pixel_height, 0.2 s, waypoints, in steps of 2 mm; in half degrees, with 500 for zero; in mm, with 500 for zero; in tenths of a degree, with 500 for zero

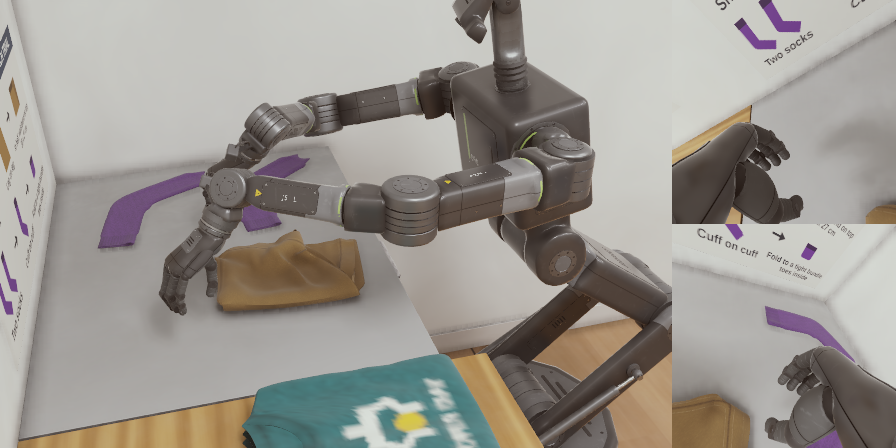R -276 843 1544, -3 100 -9, -89 1 46, 43, tips 15 18 125, 21 75 126, 4 76 126, -12 76 122, -28 78 110. L -300 848 1228, 3 100 2, 88 -3 47, 46, tips 14 -16 124, 21 -77 125, 4 -77 126, -13 -78 122, -27 -80 109. Base. Camera 1746, -3 50 87, 100 5 0

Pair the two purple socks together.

R209214449505505498504t500498500i500501500m500501500r500501500l500501500 L191302447499497502502t501501500i500499500m500499500r500499500l500499500 B500500500
